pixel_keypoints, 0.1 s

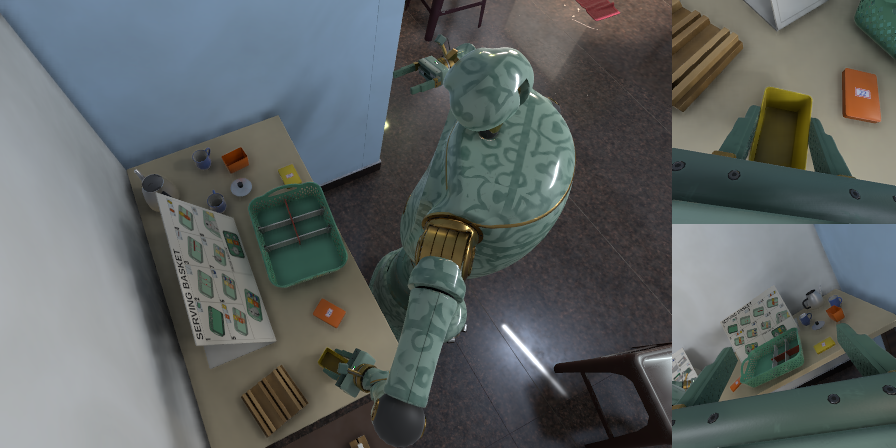R 214 -437 1305, -92 37 -11, -34 -64 69, 110. L -6 391 1202, -62 -3 79, 52 -77 38, 52. Base. Camera 1310, 0 -44 -90

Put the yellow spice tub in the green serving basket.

R603267500 L523713489500680488489710490 B500500500
